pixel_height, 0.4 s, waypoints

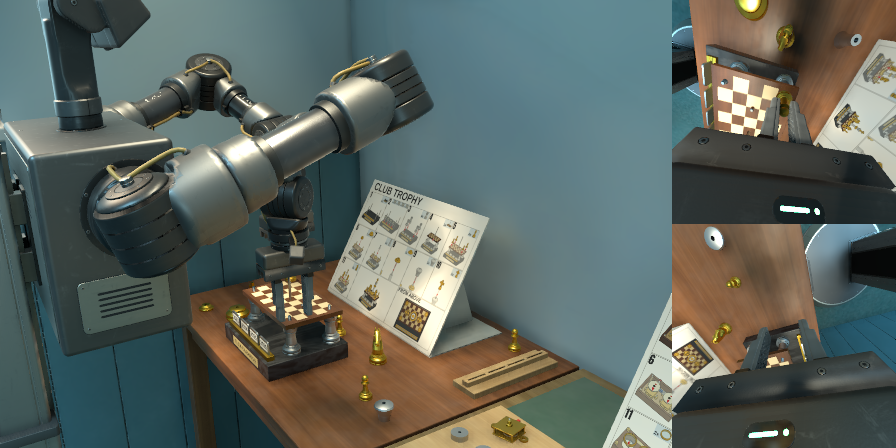R -96 503 1113, 0 100 0, -90 0 -43, 40. L -125 531 1413, 0 100 0, 84 0 54, 13. Base. Camera 674, -1 30 95, 100 4 0

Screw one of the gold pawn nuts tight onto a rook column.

R293310171 L289265143501599500487 B500500500
